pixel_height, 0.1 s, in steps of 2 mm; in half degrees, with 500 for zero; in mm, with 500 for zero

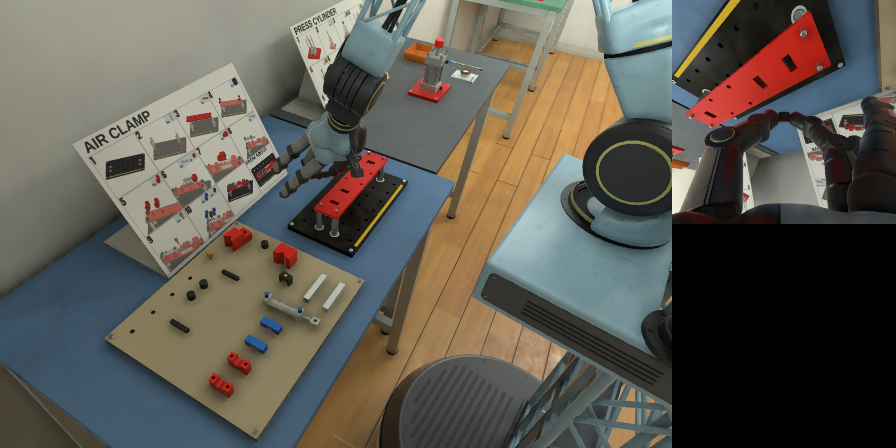R 9 575 787, -14 92 37, -92 1 -39, 12, tips 0 -19 176, 30 106 171, 0 16 178, -30 106 171. Camera 1547, 3 68 73, 100 -5 0

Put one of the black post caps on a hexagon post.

R342156489518510506488t500503498i500500500m500494498r500500500
